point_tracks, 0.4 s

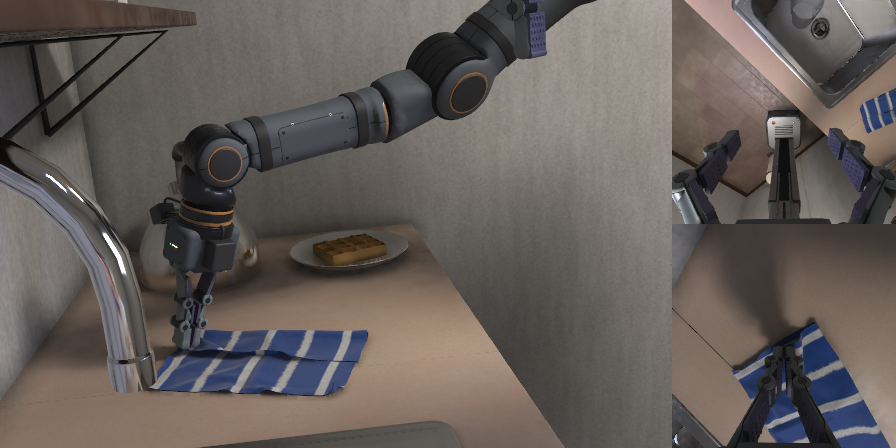R -186 136 946, -20 94 27, 70 -6 72, 2. L 172 -101 454, 9 96 26, -76 -11 64, 106. Camera 394, -8 -96 -26
0: (200.7, 241.8, 0.913)
1: (179.1, 332.8, 0.939)
2: (193.5, 330.0, 0.954)
10: (624.1, -164.9, 0.423)
11: (524.7, 57.6, 0.495)
12: (736.6, 50.1, 0.414)

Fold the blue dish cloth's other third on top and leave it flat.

0: (201.1, 245.7, 0.916)
1: (168.3, 337.6, 0.927)
2: (191.4, 335.5, 0.952)
10: (624.5, -164.8, 0.423)
11: (524.7, 57.5, 0.495)
12: (736.6, 50.3, 0.414)
